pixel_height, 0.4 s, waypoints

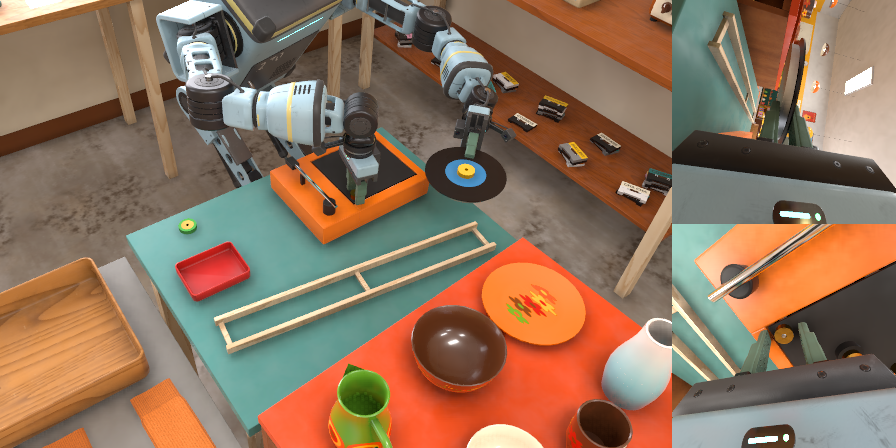R 68 956 1022, 0 100 0, -34 0 94, 40. L 320 898 1079, -27 1 -96, 1 -100 -1, 13. Camera 1030, 2 72 69, 100 -3 0

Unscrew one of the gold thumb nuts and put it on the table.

R355191075500500500460 L468156134499500500487
